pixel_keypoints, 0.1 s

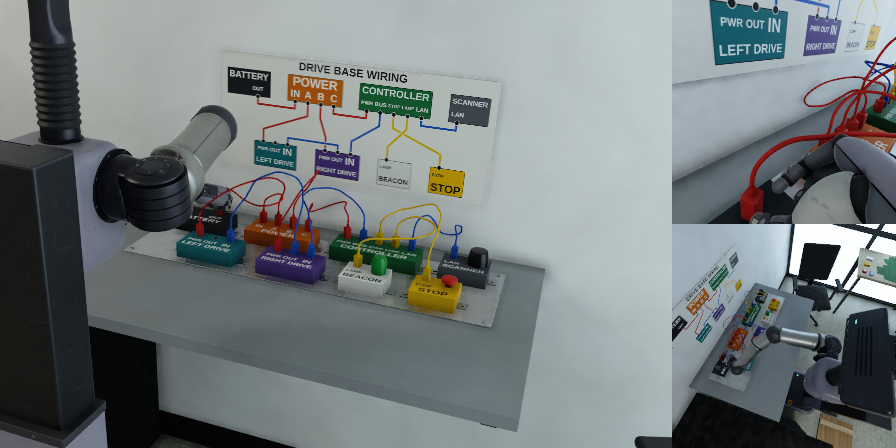R -293 -46 1805, -7 41 91, 100 2 7, 11, tips 13 22 105, 13 57 106, 5 36 62, -8 34 55. Base. Camera 735, 5 -92 -38

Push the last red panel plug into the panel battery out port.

R377421471373456472389456473t500500500i500500500m500501500r500500500 B500500500
